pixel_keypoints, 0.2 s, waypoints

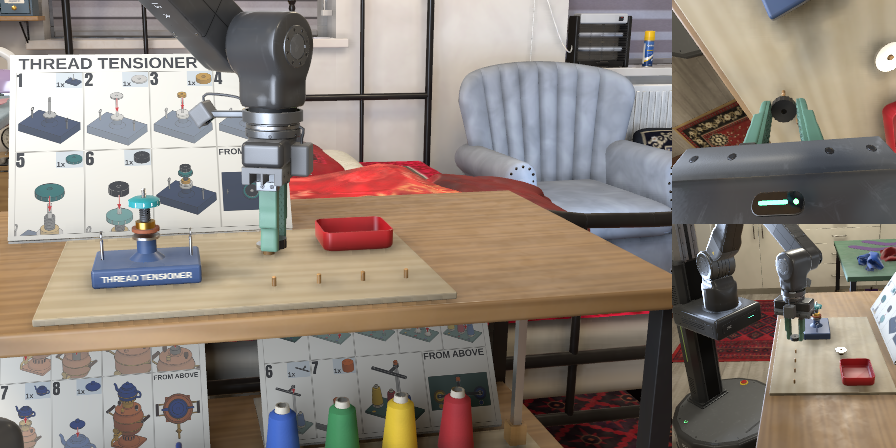R -74 15 992, -1 97 24, 16 -24 96, 28. Camera 328, 0 -97 -24

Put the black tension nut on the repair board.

R437379501435530515439524488
